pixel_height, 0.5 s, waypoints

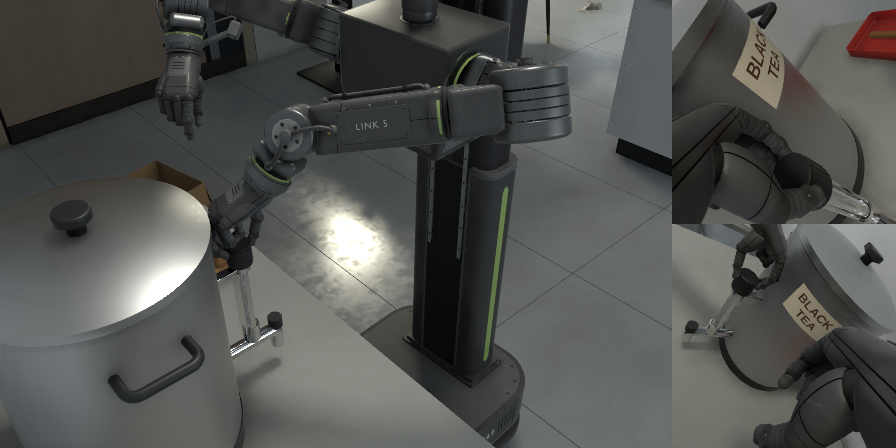R -255 532 1008, 0 100 0, -12 0 -99, 21, tips 13 16 105, 13 63 105, 6 36 62, -8 34 56, -18 32 50. L -167 606 783, 0 100 -1, 97 0 23, 27, tips 25 -20 104, 18 -61 105, 4 -58 105, -8 -36 47, -18 -35 43. Base. Camera 875, -3 59 81, 100 4 0

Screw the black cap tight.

R193126343500500500501t500500500i500499500m500500500r500500500l500500500 L236245269500503500503t500502500i500499500m500498500r500500500l500500500 B500500500
